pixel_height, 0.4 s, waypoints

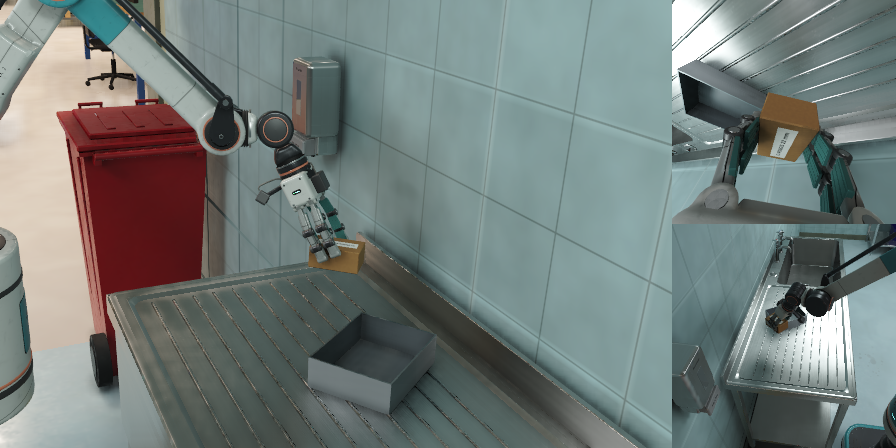R 13 585 1398, 46 88 -13, 22 3 98, 66. Camera 760, 1 36 93, 100 -4 0

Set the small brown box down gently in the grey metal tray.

R359283156500524494492
